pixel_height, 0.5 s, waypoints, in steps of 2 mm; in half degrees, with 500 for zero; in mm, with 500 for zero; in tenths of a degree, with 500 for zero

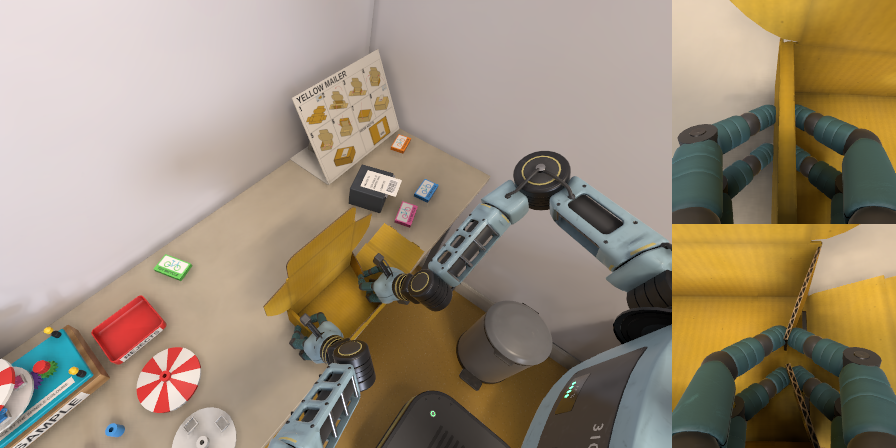R 103 778 387, -49 75 45, 67 0 74, 0, tips 20 -3 130, 19 9 129, -19 12 131, -19 -1 129. L -48 780 259, -45 72 52, 68 -10 72, 4, tips 19 9 128, 19 -12 127, -19 -14 129, -19 7 127. Base. Camera 1595, 2 80 60, 100 -3 0

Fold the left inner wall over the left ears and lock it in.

R365282405499500500501t498521486i500470481m500467479r500528480 L306329409504501491496t500485492i500520489m500527485r500489494 B500500500
